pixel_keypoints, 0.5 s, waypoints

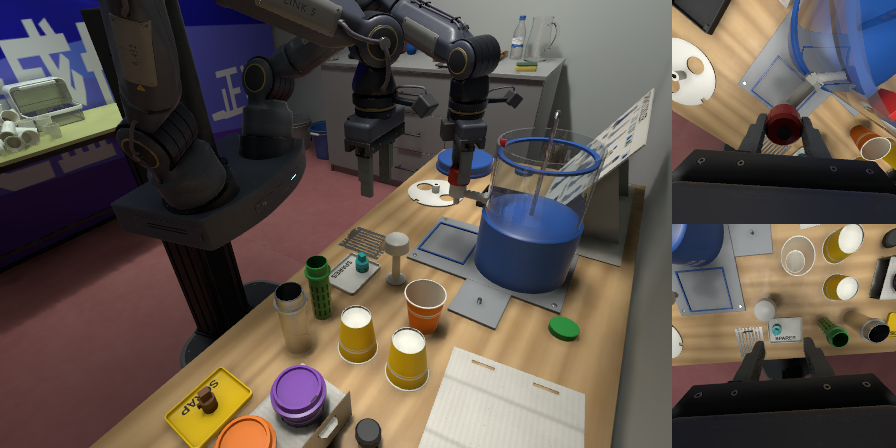R 70 -72 636, 7 83 55, -59 48 -65, 50. L 260 -108 770, 8 83 55, -1 55 -83, 43. Base. Camera 543, -7 -83 -55

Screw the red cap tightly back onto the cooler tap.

R538334500 L629339501632434494612412508 B500500500
